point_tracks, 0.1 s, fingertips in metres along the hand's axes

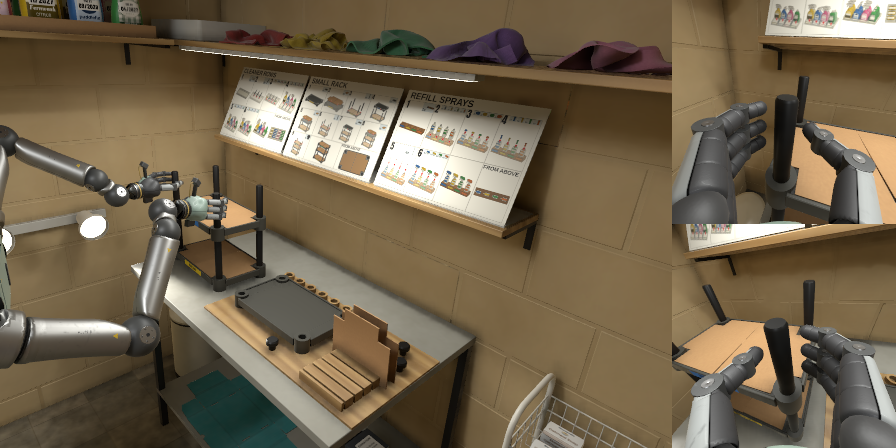R -398 -63 1491, 40 -12 91, 90 24 -36, 43, tips 0 -33 145, 23 27 147, 0 27 147, -23 28 146. L -613 -160 1701, 53 -28 80, 85 26 -47, 41, tips 0 31 144, 23 -28 146, 0 -28 146, -23 -28 146. Base. Camera 1619, 6 -93 -37
0: (189.5, 207.3, 1.382)
1: (207.1, 201.9, 1.502)
2: (222.3, 206.2, 1.480)
3 thumb: (0.000, -0.033, 0.145)
4 index: (0.023, 0.027, 0.147)
5 middle: (0.000, 0.027, 0.147)
6 ring: (-0.023, 0.028, 0.146)
10: (144.9, 187.3, 1.605)
11: (178.0, 182.2, 1.687)
12: (167.1, 178.8, 1.716)
13 thumb: (0.000, 0.031, 0.144)
14 index: (0.023, -0.028, 0.146)
15 middle: (0.000, -0.028, 0.146)
16 ring: (-0.023, -0.028, 0.146)
base: (0.000, 0.000, 0.000)

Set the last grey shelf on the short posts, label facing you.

0: (188.2, 207.3, 1.378)
1: (206.3, 202.0, 1.497)
2: (220.9, 206.2, 1.476)
3 thumb: (0.000, -0.031, 0.146)
4 index: (0.023, 0.028, 0.147)
6 ring: (-0.023, 0.027, 0.146)
10: (143.6, 187.6, 1.601)
11: (176.8, 182.4, 1.683)
12: (165.9, 179.0, 1.711)
14 index: (0.023, -0.029, 0.146)
